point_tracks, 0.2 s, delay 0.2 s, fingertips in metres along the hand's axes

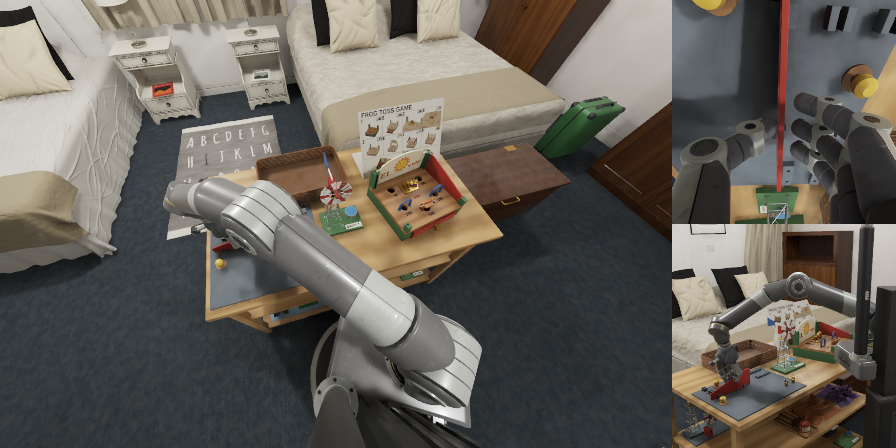R -356 43 864, 22 40 89, -28 -85 45, 16, tips 0 -21 176, 30 19 178, 0 18 178, -30 19 178. Camera 837, 0 -53 -85
0: (222.0, 221.2, 0.757)
1: (243.1, 238.1, 0.856)
2: (242.2, 230.1, 0.872)
3 thumb: (0.000, -0.021, 0.176)
4 index: (0.030, 0.019, 0.178)
5 middle: (0.000, 0.018, 0.178)
6 ring: (-0.030, 0.019, 0.178)

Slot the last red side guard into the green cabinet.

0: (222.0, 221.2, 0.757)
1: (242.9, 236.5, 0.859)
2: (242.4, 231.6, 0.869)
3 thumb: (0.000, -0.013, 0.176)
4 index: (0.030, 0.013, 0.178)
5 middle: (0.000, 0.011, 0.178)
6 ring: (-0.030, 0.013, 0.178)
